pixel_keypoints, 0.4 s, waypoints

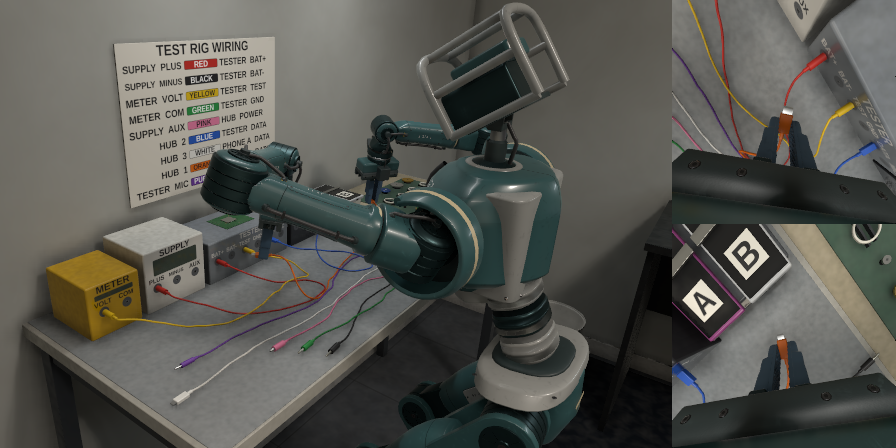R 101 -73 1569, -12 85 51, 90 -13 42, 11. L -155 58 1199, -21 91 36, -10 -38 92, 15. Base. Camera 611, 4 -92 -38

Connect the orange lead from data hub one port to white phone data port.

R543399529533457525536454525 L465443575457511571454516584
